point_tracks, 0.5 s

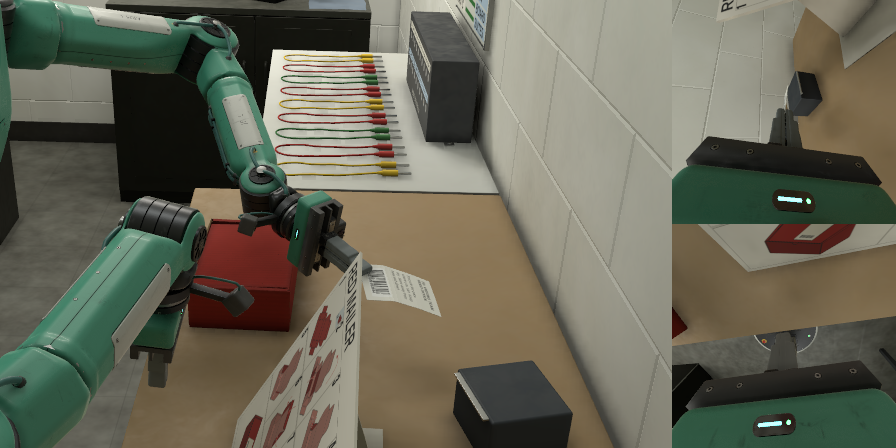R -214 182 1101, -14 82 55, -3 55 -83, 0. L 34 63 1258, 68 52 -52, -19 81 56, 0. Base. Camera 773, 4 -90 -44
0: (160.3, 296.8, 1.035)
1: (158.6, 368.5, 1.109)
2: (155.4, 379.9, 1.093)
10: (302.3, 223.6, 1.320)
11: (358.3, 274.6, 1.263)
12: (361.3, 263.2, 1.252)
base: (0.000, 0.000, 0.000)

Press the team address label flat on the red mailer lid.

0: (193.3, 243.8, 1.103)
1: (191.5, 312.5, 1.181)
2: (189.1, 322.9, 1.165)
10: (249.5, 191.8, 1.410)
11: (294.9, 239.5, 1.347)
12: (297.0, 228.7, 1.336)
